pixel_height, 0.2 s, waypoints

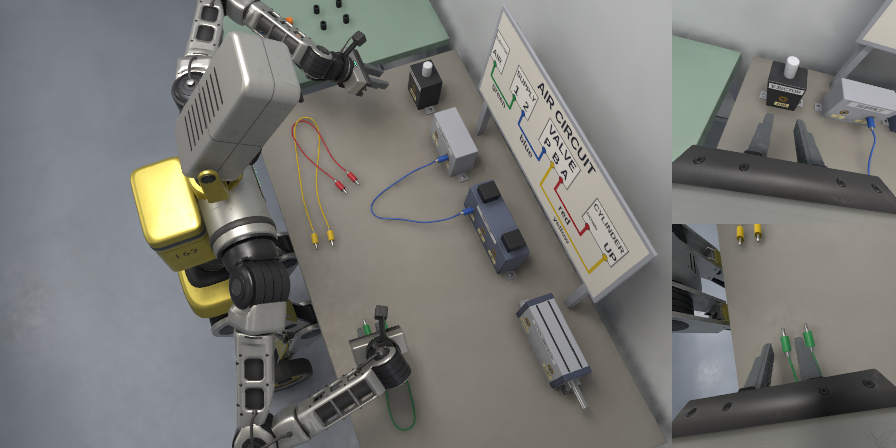R 27 1306 313, -16 83 53, 96 0 29, 30. L 67 1227 939, 73 64 24, 32 0 -95, 30. Base. Camera 1364, -3 91 40, 100 4 0

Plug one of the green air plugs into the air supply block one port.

R368330041500500500500 L379078137500500500500
